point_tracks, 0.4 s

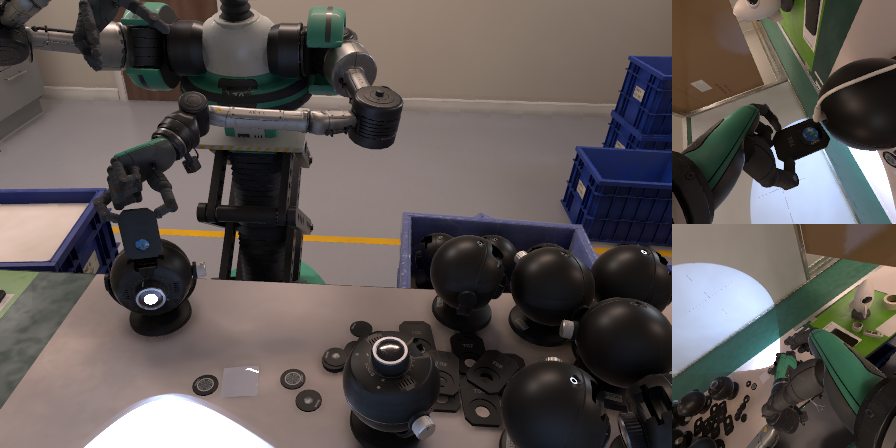R -322 -289 809, 63 77 -14, -73 51 -46, 96, tips 15 -12 123, 21 106 124, 4 106 125, -13 107 122, -28 104 102. L -304 -6 791, 23 83 -51, 97 -14 21, 32, tips 16 -16 109, 17 -79 109, 7 -45 63, -10 -43 56, -22 -41 51. Camera 652, 1 -84 -54
0: (86.5, -15.4, 0.826)
1: (162.0, 26.3, 0.836)
2: (94.5, 51.8, 0.783)
3: (0.015, -0.012, 0.123)
4: (0.021, 0.106, 0.124)
5: (0.004, 0.106, 0.125)
6: (-0.013, 0.107, 0.122)
7: (-0.028, 0.104, 0.102)
10: (133.8, 159.2, 0.852)
11: (154.1, 216.7, 0.796)
12: (118.7, 221.4, 0.785)
13: (0.016, -0.016, 0.109)
14: (0.017, -0.079, 0.109)
15: (0.007, -0.045, 0.063)
16: (-0.010, -0.043, 0.056)
17: (-0.022, -0.041, 0.051)

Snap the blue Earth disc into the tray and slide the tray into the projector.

0: (86.6, -15.4, 0.826)
1: (162.1, 26.2, 0.836)
2: (94.5, 51.7, 0.782)
10: (133.6, 161.4, 0.857)
11: (149.4, 219.3, 0.800)
12: (124.4, 222.7, 0.791)
13: (0.017, -0.034, 0.104)
14: (0.019, -0.061, 0.102)
